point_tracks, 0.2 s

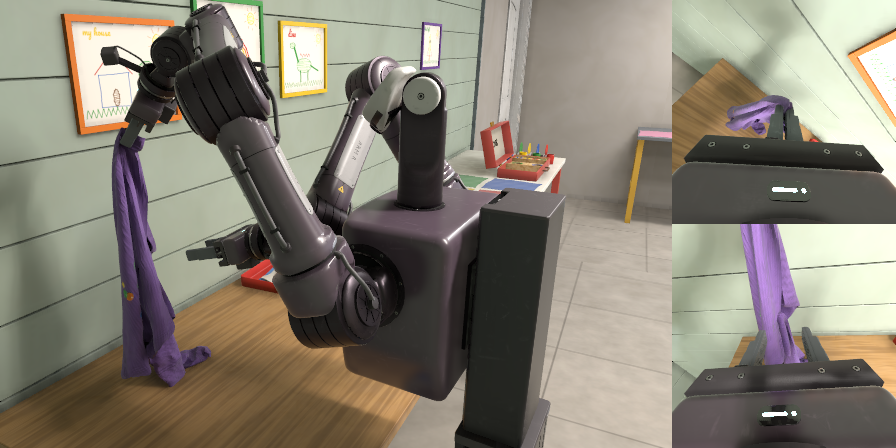R -257 49 1052, -89 13 44, 39 -28 88, 50. L -384 -159 1010, -59 60 55, -3 -69 72, 3. Base. Camera 1486, 0 -95 -31
0: (252.7, 241.1, 0.999)
1: (190.4, 254.7, 1.021)
2: (212.5, 242.9, 1.083)
10: (153.8, 89.7, 0.944)
11: (129.3, 133.5, 1.018)
12: (126.3, 140.5, 1.001)
base: (0.000, 0.000, 0.000)

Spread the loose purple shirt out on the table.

0: (251.6, 241.8, 1.000)
1: (189.2, 255.6, 1.021)
2: (211.1, 243.7, 1.083)
10: (154.6, 90.7, 0.943)
11: (129.7, 134.2, 1.017)
12: (125.9, 139.9, 1.002)
